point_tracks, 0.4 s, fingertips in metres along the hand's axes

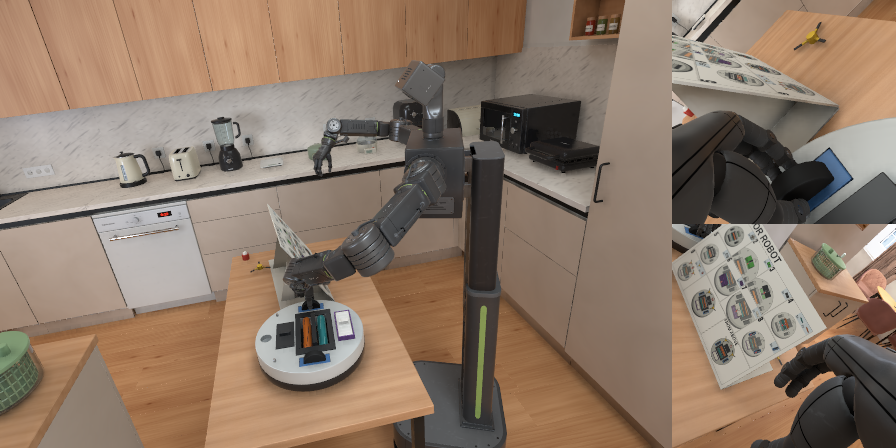R -50 -233 1729, 11 91 41, -69 36 -62, 45, tips 13 10 104, 20 68 105, 6 68 105, -8 34 56, -18 33 50. L -83 256 1251, 12 90 41, 10 40 -91, 18, tips 13 -23 104, 20 -54 105, 4 -54 104, -8 -36 47, -18 -35 43. Base. Camera 1661, -11 -91 -41
0: (320.6, 144.2, 1.680)
1: (329.0, 168.7, 1.750)
2: (318.6, 172.9, 1.709)
3 thumb: (0.013, 0.010, 0.104)
4 index: (0.020, 0.068, 0.105)
5 middle: (0.006, 0.068, 0.105)
6 ring: (-0.008, 0.034, 0.056)
7 little: (-0.018, 0.033, 0.050)
10: (303.2, 270.7, 1.201)
11: (309.4, 306.0, 1.233)
12: (308.9, 298.9, 1.268)
13 thumb: (0.013, -0.023, 0.104)
14 index: (0.020, -0.054, 0.105)
15 middle: (0.004, -0.054, 0.104)
16 ring: (-0.008, -0.036, 0.047)
17 little: (-0.018, -0.035, 0.043)
base: (0.000, 0.000, 0.000)

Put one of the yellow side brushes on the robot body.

0: (320.6, 144.2, 1.680)
1: (329.0, 168.8, 1.750)
2: (318.6, 172.9, 1.709)
5 middle: (0.005, 0.068, 0.105)
7 little: (-0.018, 0.033, 0.049)
10: (303.5, 265.1, 1.195)
11: (309.7, 301.3, 1.224)
12: (309.2, 293.2, 1.265)
13 thumb: (0.013, -0.019, 0.105)
14 index: (0.020, -0.059, 0.105)
15 middle: (0.005, -0.059, 0.105)
16 ring: (-0.008, -0.034, 0.052)
17 little: (-0.018, -0.034, 0.047)
